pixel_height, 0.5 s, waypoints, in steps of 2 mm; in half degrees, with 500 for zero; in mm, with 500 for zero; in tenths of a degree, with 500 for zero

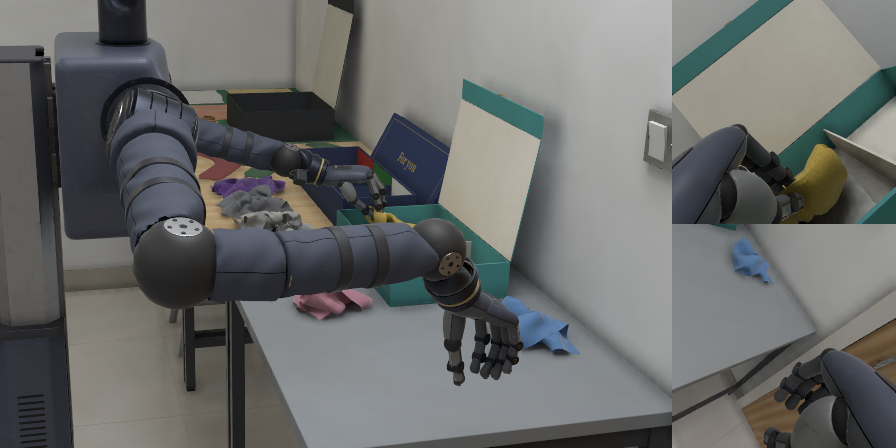R 188 593 1225, 0 100 0, 71 0 71, 26, tips 15 26 124, 21 68 125, 4 67 125, -12 68 122, -28 69 109. L 102 655 2121, 55 84 0, -84 55 -1, 1, tips 18 -36 125, 20 -53 126, 4 -51 126, -13 -47 122, -27 -49 110. Base. Camera 1556, 1 31 95, 100 -2 0

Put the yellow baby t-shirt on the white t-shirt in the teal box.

R468369481500500500501t500500500i500501500m500499500r500500500l500499500 L370218441500497506499t499479492i499514494m501507496r500499500l500500500 B500500500
